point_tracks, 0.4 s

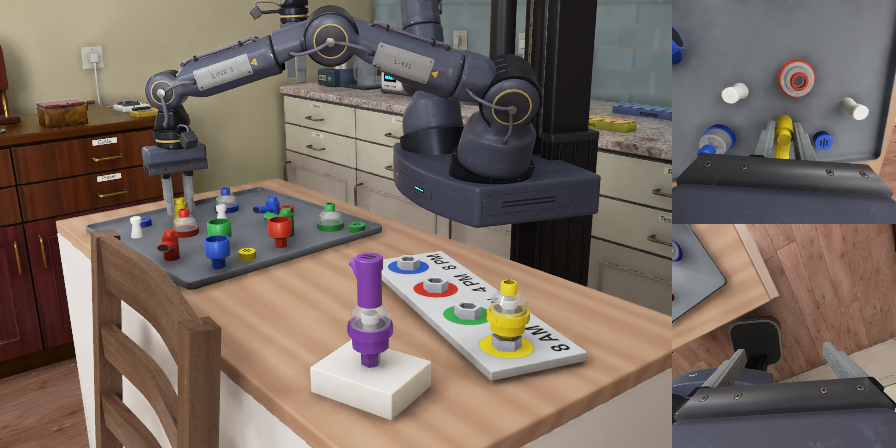R -93 -351 1733, 3 95 30, -25 -28 92, 110. L -298 -32 1407, 3 95 30, -90 16 -41, 25. Base. Camera 421, -3 -95 -30
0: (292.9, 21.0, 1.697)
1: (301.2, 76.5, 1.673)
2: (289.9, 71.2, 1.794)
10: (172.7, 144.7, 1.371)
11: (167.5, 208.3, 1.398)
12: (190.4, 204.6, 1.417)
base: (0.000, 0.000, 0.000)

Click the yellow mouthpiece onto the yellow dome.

0: (292.9, 21.0, 1.697)
1: (301.2, 76.5, 1.673)
2: (289.8, 71.2, 1.794)
10: (171.4, 116.8, 1.351)
11: (168.7, 181.4, 1.381)
12: (186.9, 178.9, 1.395)
